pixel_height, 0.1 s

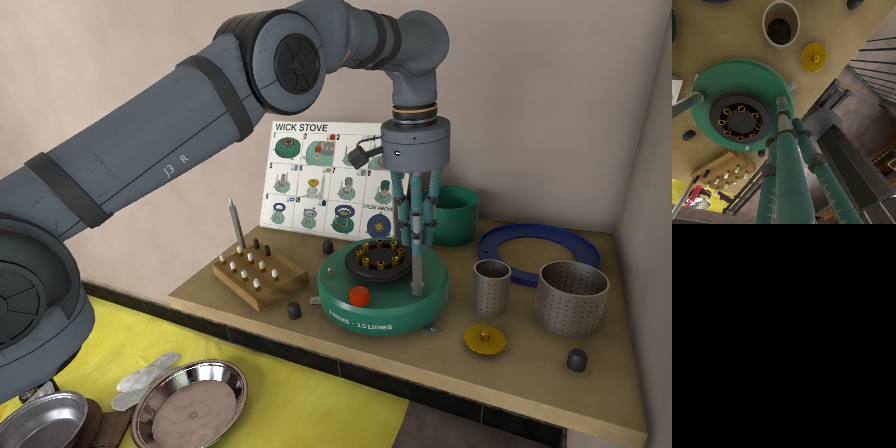R 99 352 585, 0 100 0, 77 0 -63, 25. Base. Camera 523, -5 46 88, 99 11 0

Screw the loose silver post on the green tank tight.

R416240170500446501500 B500500500
